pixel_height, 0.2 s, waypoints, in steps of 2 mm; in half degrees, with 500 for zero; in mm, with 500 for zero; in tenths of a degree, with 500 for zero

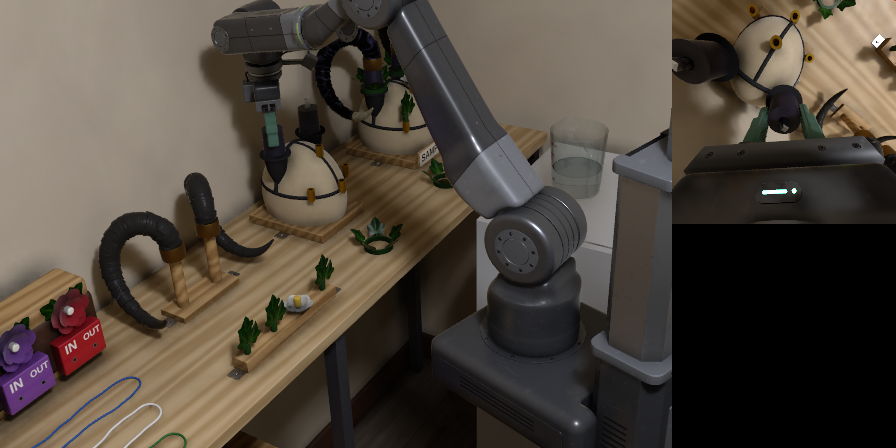R -180 725 1625, 0 100 0, 9 0 -100, 42. Base. Camera 1796, -4 50 87, 100 8 0

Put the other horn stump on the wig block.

R272135534500500500516 B500500500
